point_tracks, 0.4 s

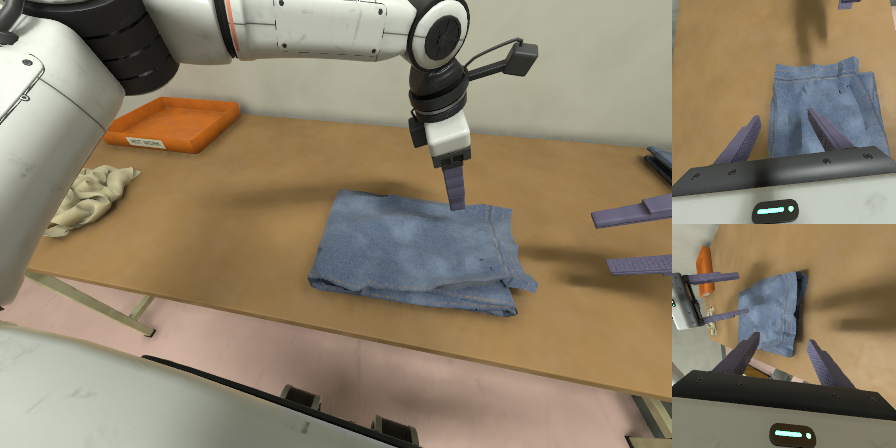R 390 28 314, -65 23 72, 62 70 34, 89. L 222 -77 428, 47 50 72, -9 84 -53, 88. Base. Head 15 48. Camera 1184, 0 -67 -74
0: (795.8, 223.0, 0.228)
1: (604.6, 215.2, 0.296)
2: (620.6, 267.7, 0.333)
10: (443.5, 132.6, 0.341)
11: (456.8, 205.1, 0.400)
12: (446.6, 162.7, 0.456)
base: (0.000, 0.000, 0.000)
head: (0.262, 0.836)

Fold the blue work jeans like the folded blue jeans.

0: (798.2, 219.5, 0.226)
1: (604.6, 213.9, 0.296)
2: (622.9, 266.4, 0.331)
10: (439.6, 131.3, 0.333)
11: (452.7, 207.3, 0.389)
12: (443.0, 163.3, 0.449)
head: (0.260, 0.836)
